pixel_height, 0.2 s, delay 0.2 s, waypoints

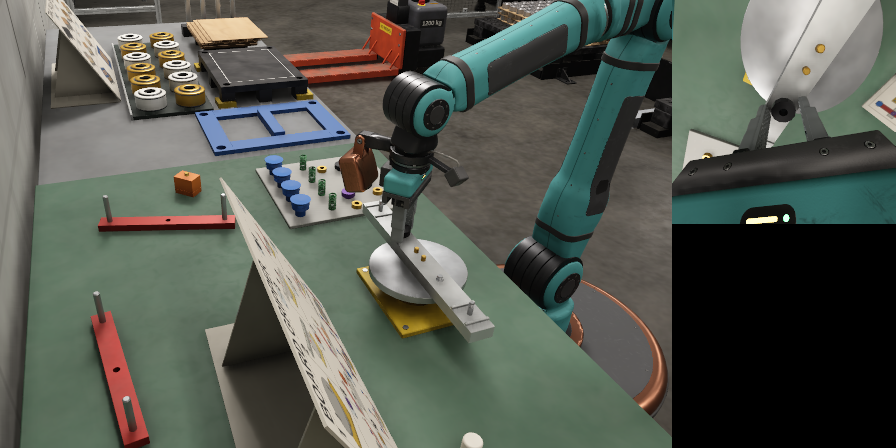R 137 543 835, 0 100 0, -44 0 -90, 38. Base. Camera 632, 2 54 84, 100 -4 0

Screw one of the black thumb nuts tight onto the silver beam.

R401227090500387500500 B499499500
